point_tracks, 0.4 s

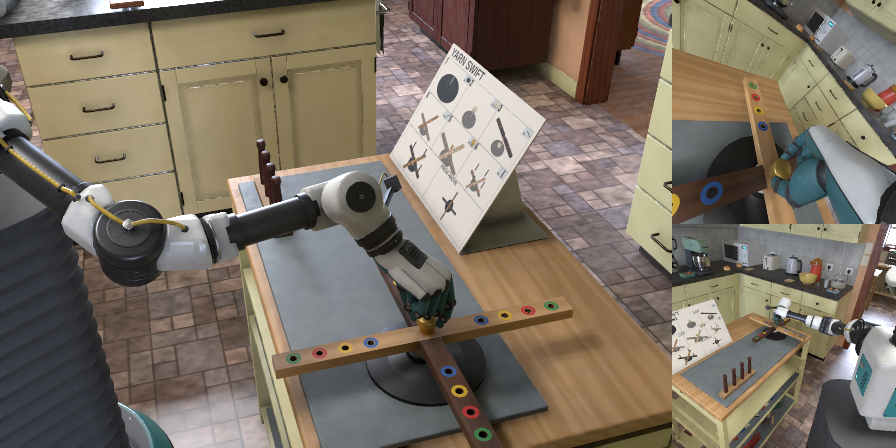R 136 140 1120, 7 84 54, 89 20 -41, 11, tips 16 32 124, 15 70 125, 7 45 63, -10 43 56, -22 42 51. Base. Camera 841, -3 -83 -55
0: (424.1, 250.6, 1.055)
1: (414.7, 312.7, 1.126)
2: (433.7, 317.7, 1.113)
3: (0.016, 0.032, 0.124)
4: (0.015, 0.070, 0.125)
5: (0.007, 0.045, 0.063)
6: (-0.010, 0.043, 0.056)
7: (-0.022, 0.042, 0.051)
base: (0.000, 0.000, 0.000)

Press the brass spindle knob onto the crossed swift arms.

0: (422.4, 264.3, 1.067)
1: (415.9, 325.7, 1.136)
2: (428.1, 329.1, 1.128)
3: (0.019, 0.065, 0.108)
4: (0.020, 0.036, 0.111)
5: (0.007, 0.044, 0.063)
7: (-0.021, 0.042, 0.051)
